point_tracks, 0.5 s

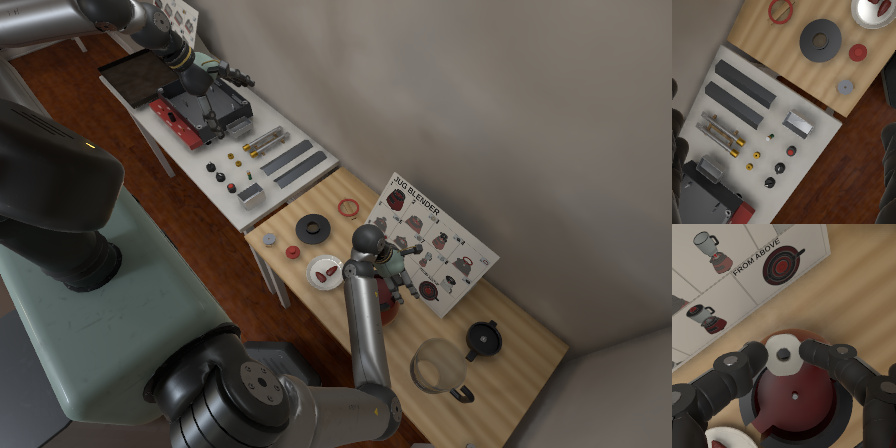R 187 136 971, 48 42 77, 13 84 -53, 19, tips 0 -20 144, 23 77 145, 0 17 145, -23 80 144. L -257 -288 833, 40 35 85, -32 92 -23, 126, tips 0 76 145, 23 -74 147, 0 -74 147, -23 -74 147. Base. Camera 1131, 0 -54 -84
0: (385.1, 256.2, 0.878)
1: (398.8, 264.4, 0.981)
2: (402.0, 276.9, 0.961)
3: (0.000, -0.020, 0.144)
4: (0.023, 0.077, 0.145)
5: (0.000, 0.017, 0.145)
6: (-0.023, 0.080, 0.144)
10: (193.5, 69.8, 0.732)
11: (218.6, 131.0, 0.817)
12: (241.7, 80.9, 0.850)
13: (0.000, 0.076, 0.145)
14: (0.023, -0.074, 0.147)
15: (0.000, -0.074, 0.147)
16: (-0.023, -0.074, 0.147)
base: (0.000, 0.000, 0.000)

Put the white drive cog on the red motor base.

0: (365.6, 268.8, 0.914)
1: (381.3, 276.4, 1.015)
2: (383.7, 283.8, 1.002)
3: (0.000, 0.003, 0.134)
4: (0.023, 0.078, 0.145)
5: (0.000, -0.017, 0.128)
6: (-0.023, 0.078, 0.145)
10: (192.9, 69.6, 0.732)
11: (218.1, 130.8, 0.817)
12: (241.2, 80.8, 0.851)
base: (0.000, 0.000, 0.001)
